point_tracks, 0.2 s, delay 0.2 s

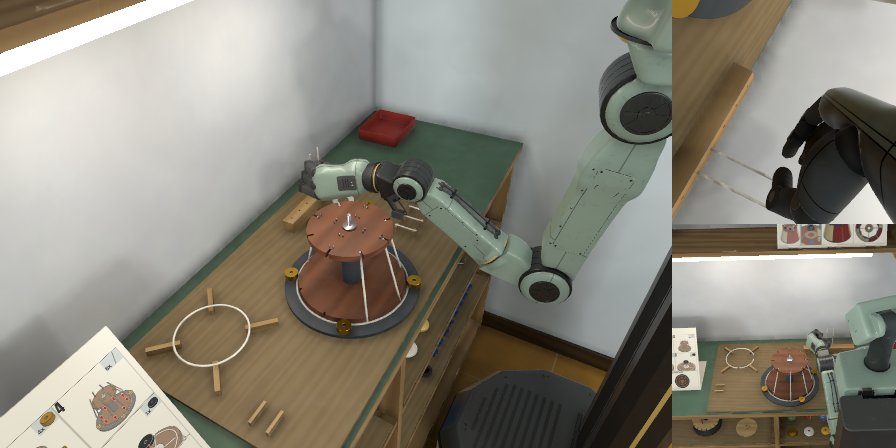R -44 -120 1170, -40 -37 84, -91 30 -30, 5, tips 22 39 128, 24 74 131, 8 52 89, -14 49 80. Base. Camera 779, -5 -77 -63
0: (336.9, 188.3, 1.069)
1: (321.3, 170.7, 1.173)
2: (311.5, 173.7, 1.166)
3: (0.022, 0.039, 0.128)
4: (0.024, 0.074, 0.131)
5: (0.008, 0.052, 0.089)
6: (-0.014, 0.049, 0.080)
base: (0.000, 0.000, 0.000)

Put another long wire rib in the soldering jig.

0: (330.6, 197.3, 1.123)
1: (316.2, 178.0, 1.225)
2: (306.8, 180.8, 1.217)
3: (0.022, 0.038, 0.128)
4: (0.024, 0.073, 0.131)
